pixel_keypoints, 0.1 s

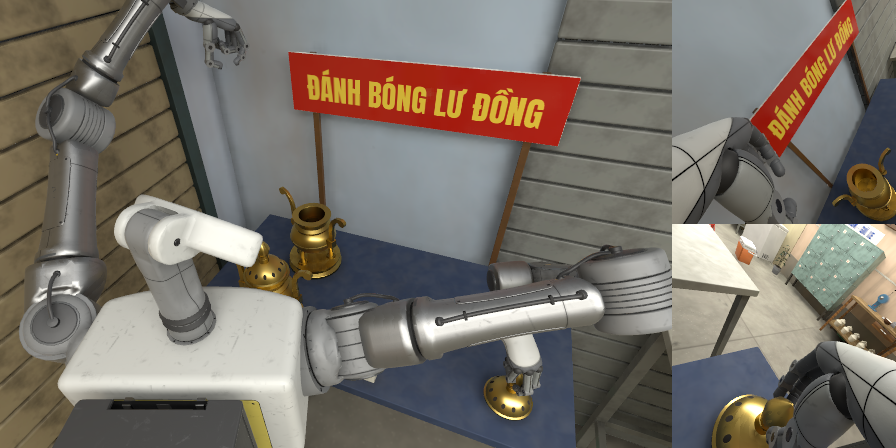R 405 344 907, 4 78 62, 12 62 -78, 28, tips 15 28 134, 26 73 135, 7 72 135, -11 44 64. L -259 -382 973, 3 78 62, -80 39 -46, 15, tips 16 -28 122, 18 -73 123, 7 -47 80, -11 -43 71. Base. Camera 944, -3 -78 -62

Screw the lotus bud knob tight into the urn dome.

R692679501678717494678736508t502517495i499494499m500493498r500501497 L382180500388265502398261499t500500500i500500500m500500500r500500500 B500500500
